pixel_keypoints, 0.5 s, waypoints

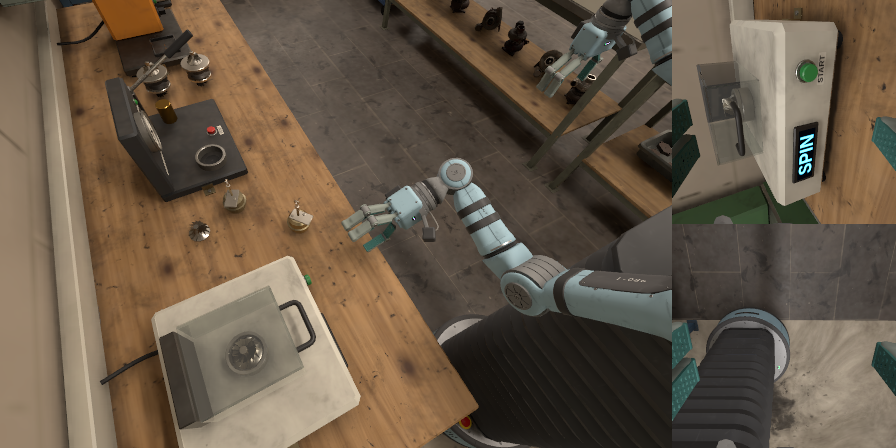R 575 -351 808, -3 51 86, 89 -38 26, 120. L 43 36 656, -82 56 12, 34 30 89, 120. Camera 1620, 3 -51 -86

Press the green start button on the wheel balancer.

done
